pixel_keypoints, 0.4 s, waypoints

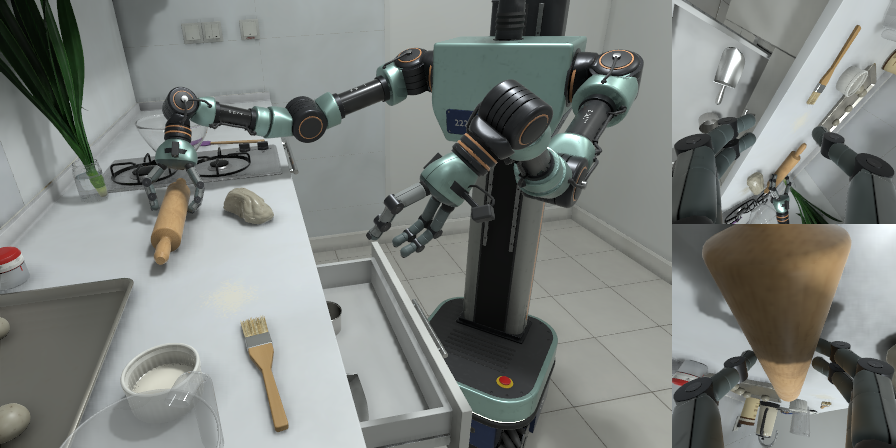R -362 -43 1038, 0 98 -17, 97 5 24, 61, tips 0 -39 145, 12 39 146, -12 39 147. L 82 20 680, -66 70 28, -59 -25 -77, 62, tips 0 40 146, 12 -39 147, -12 -39 147. Camera 707, -5 -90 -44

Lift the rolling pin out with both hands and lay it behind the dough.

R342370504315445501362448506t500490500i500509500m500509500 L614430500539508497569528502t500499499i500500500m500500500
